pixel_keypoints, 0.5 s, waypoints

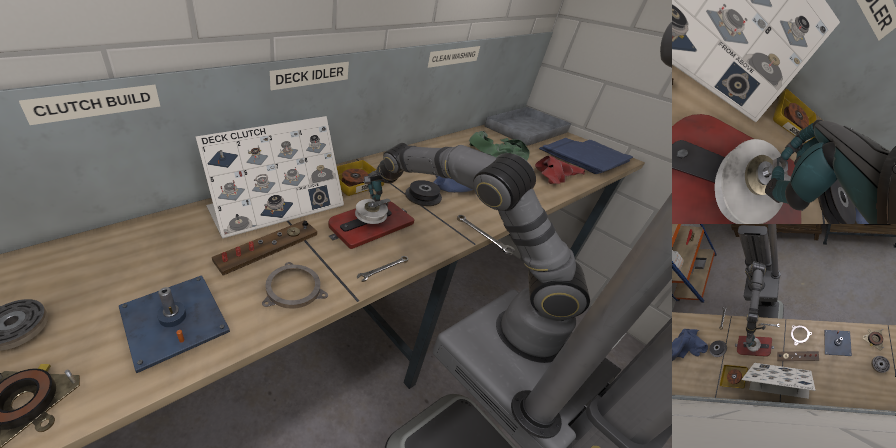R 115 -82 1163, -5 80 60, -24 -60 77, 6, tips 15 25 90, 15 51 92, 5 38 54. Base. Camera 735, 5 -79 -61

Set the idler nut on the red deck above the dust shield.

R540410504536463507535459501t500503499i501497498m500499501 B500500500
